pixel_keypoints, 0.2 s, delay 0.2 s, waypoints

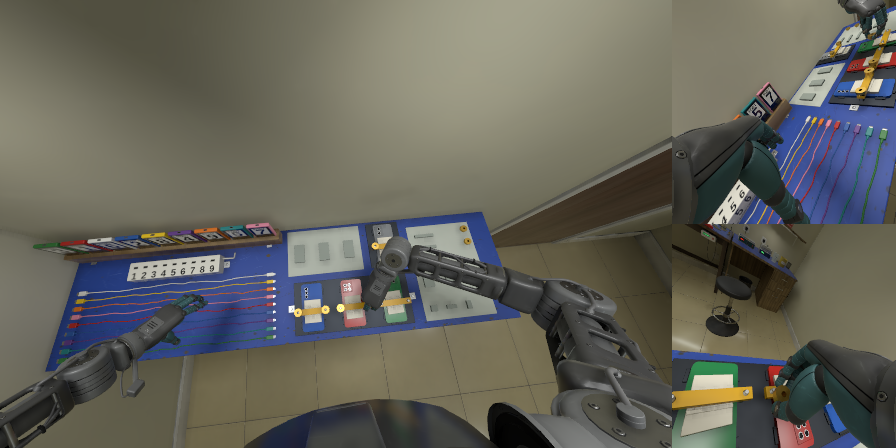R 124 242 742, 0 37 93, -48 82 -32, 20, tips 15 28 124, 24 62 125, 6 64 125, -10 43 56. L -423 283 650, 0 37 93, -44 84 -33, 96, tips 15 12 123, 21 -106 124, 4 -106 125, -13 -107 122. Base. Head -9 69. Camera 864, 0 -36 -93

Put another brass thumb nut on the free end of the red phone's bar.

R534615502530612499527623505t501509498i499496499m500495498r500499500 L324647499 B500500500 E499500
